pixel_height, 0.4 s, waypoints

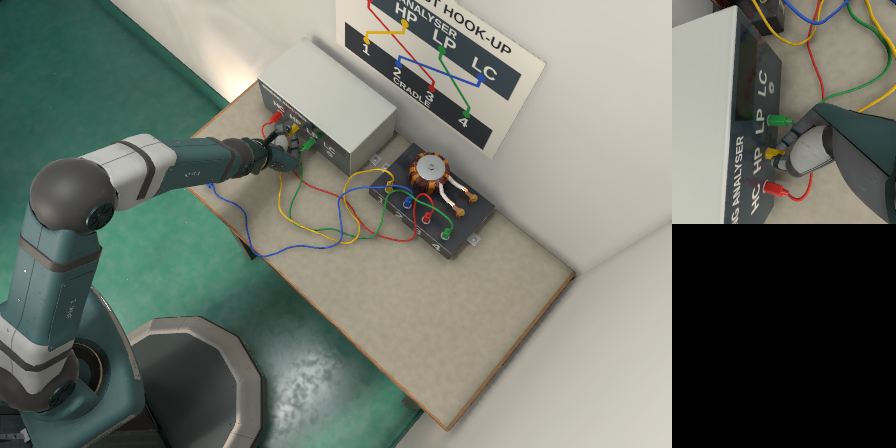R -118 1042 603, 13 37 92, 41 82 -39, 1, tips 14 35 124, 16 58 126, 7 43 66. Camera 1087, -1 94 35, 100 2 0

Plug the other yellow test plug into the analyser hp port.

R290131046500499499510t502494500i500508499m500500508
